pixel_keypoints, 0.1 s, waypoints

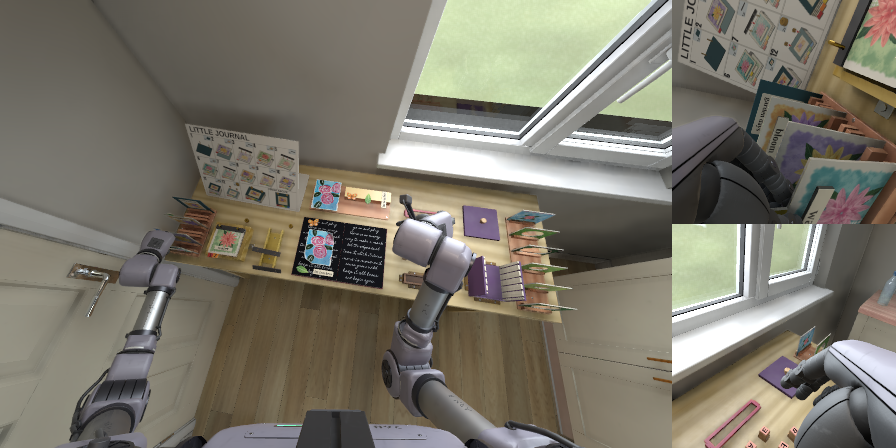R 234 -10 618, -8 -6 100, 98 -16 7, 96, tips 15 -12 123, 26 105 124, 5 106 125, -16 106 122, -40 102 103. L -627 78 828, -56 16 81, -22 92 -33, 0, tips 15 -39 124, 21 -52 125, 5 -51 125, -11 -40 64, -27 -38 58. Base. Camera 1722, 0 -37 -93

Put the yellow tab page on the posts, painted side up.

R608497500 L322521458322533460327521465t502482492i499512495m500508496r500500497l500500497 B500499500
